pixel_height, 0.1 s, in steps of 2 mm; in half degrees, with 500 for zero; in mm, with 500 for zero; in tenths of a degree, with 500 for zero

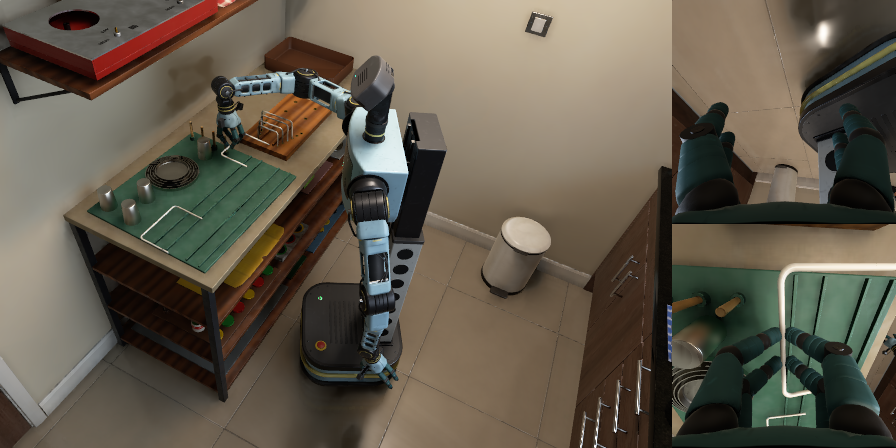R -276 1171 1521, 11 99 -7, 90 -13 -42, 0, tips 19 -9 130, 19 8 131, -19 8 131, -19 -8 131. L 325 1709 903, 31 95 6, -73 19 66, 112, tips 19 66 131, 19 -66 131, -19 -66 131, -19 66 131. Base. Camera 2128, 7 72 69, 100 -10 0

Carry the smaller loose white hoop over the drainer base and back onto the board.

R237133491494480507499t500510495i500484492m500483491r500517491 L378371209500500500500 B500500500
